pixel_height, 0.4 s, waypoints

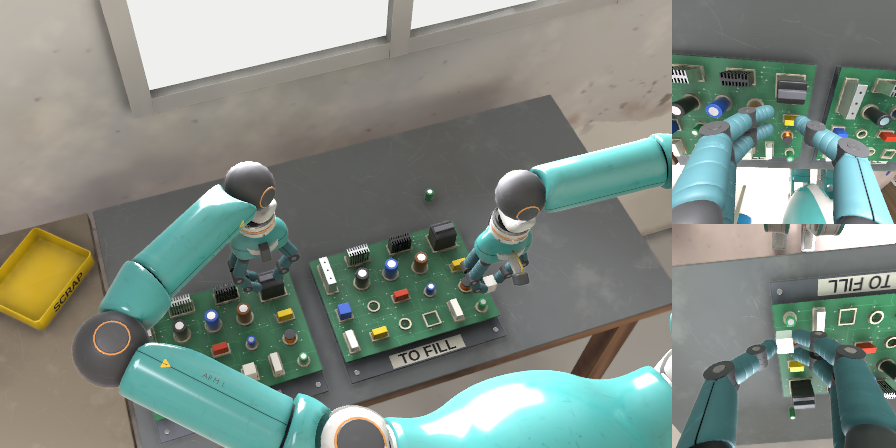R 265 1196 708, -2 100 0, -96 -2 -28, 15, tips 0 -16 145, 12 17 146, -12 17 146. L -108 1180 702, 4 100 -3, 94 -2 34, 22, tips 0 20 145, 12 -19 146, -12 -19 147. Base. Camera 1289, 0 83 56, 100 -1 0

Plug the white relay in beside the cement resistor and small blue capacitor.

R469284096500499501485t500504499i500496499m500496499 L215251106502501502499t500500500i500500500m500501500 B500500500
